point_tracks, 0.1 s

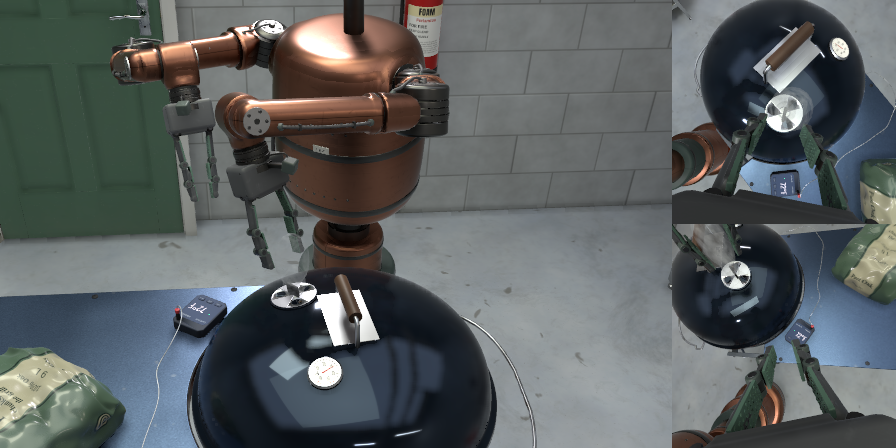R -276 -72 1616, 17 98 11, -93 20 -32, 30. L -103 48 1460, 25 91 34, -73 41 -55, 60. Camera 1126, 2 -83 -56
0: (191.1, 131.3, 1.603)
1: (213.9, 186.4, 1.624)
2: (190.4, 190.8, 1.608)
10: (262.0, 190.0, 1.419)
11: (263.5, 258.1, 1.438)
12: (296.3, 239.9, 1.482)

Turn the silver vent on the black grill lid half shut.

0: (191.0, 131.2, 1.603)
1: (213.8, 186.3, 1.624)
2: (190.3, 190.7, 1.608)
10: (256.2, 166.0, 1.401)
11: (257.9, 235.3, 1.420)
12: (291.2, 217.6, 1.464)
